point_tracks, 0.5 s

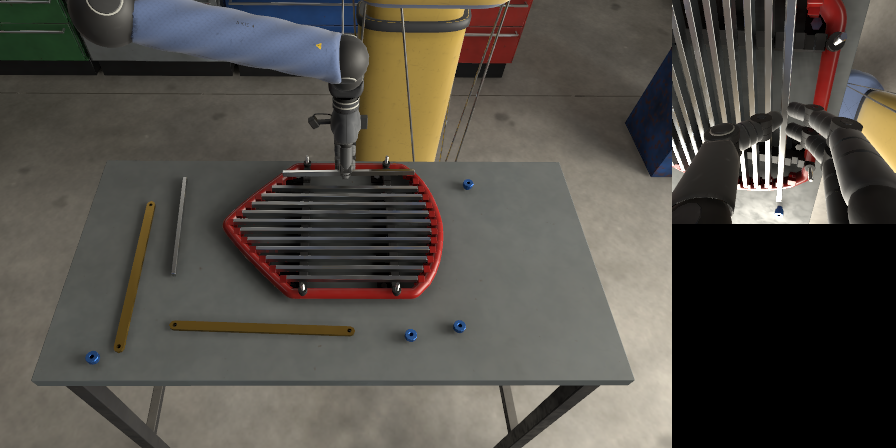R 23 -138 1287, 1 70 72, -1 -72 70, 4, tips 0 -13 176, 15 13 178, -15 13 178. Base. Camera 1881, 1 -59 -81
0: (344.7, 127.3, 1.201)
1: (344.4, 170.4, 1.279)
2: (344.2, 164.3, 1.295)
3: (0.000, -0.013, 0.176)
4: (0.015, 0.013, 0.178)
5: (-0.015, 0.013, 0.178)
base: (0.000, 0.000, 0.000)

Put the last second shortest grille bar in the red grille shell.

0: (344.1, 127.8, 1.202)
1: (344.1, 170.4, 1.281)
2: (343.9, 165.2, 1.295)
3: (0.000, 0.014, 0.161)
4: (0.015, -0.009, 0.168)
5: (-0.015, -0.009, 0.168)
